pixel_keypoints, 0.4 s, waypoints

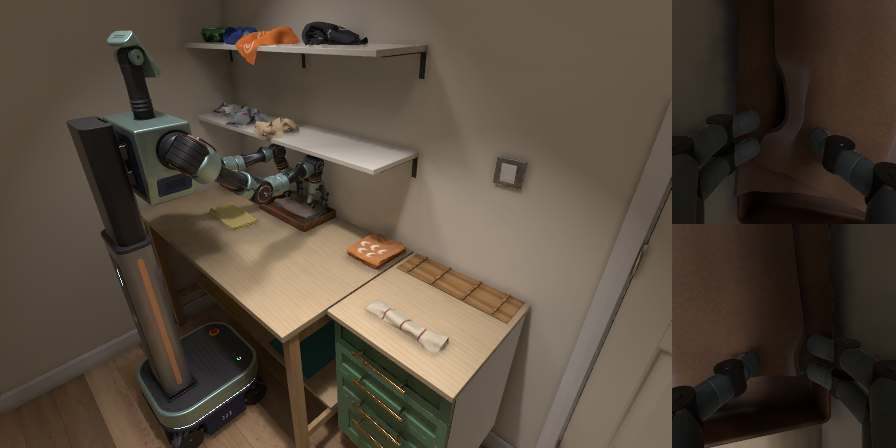R -85 -94 1757, 5 70 71, 70 -54 48, 35, tips 0 -27 146, 12 26 146, -12 25 147. L -210 -153 1875, 31 83 46, -70 53 -48, 36, tips 0 27 145, 12 -26 147, -12 -26 146. Base. Camera 816, -3 -88 -48

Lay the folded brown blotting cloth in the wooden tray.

R478443504479475507485468501t500504499i500498500m500497499 L450426496457460502463454498t500497499i500503499m500502499 B500500500
